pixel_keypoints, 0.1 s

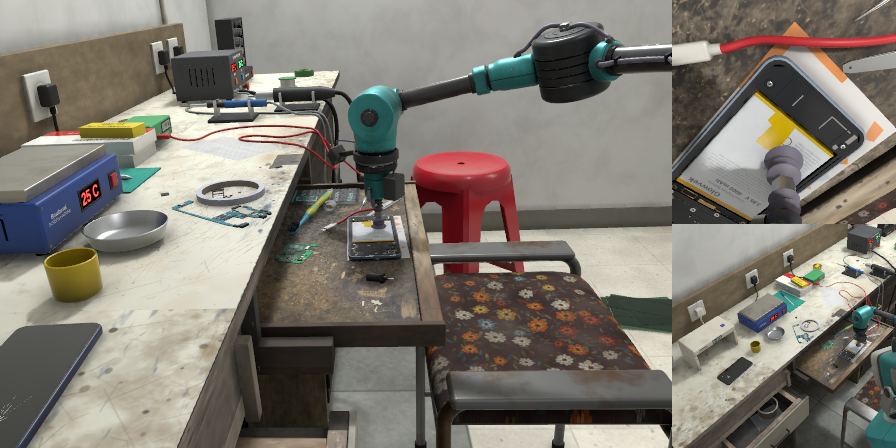R 69 5 960, 6 93 36, 57 -33 75, 40. Camera 362, -5 -93 -36

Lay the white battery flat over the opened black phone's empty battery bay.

R539394500532512500551493500
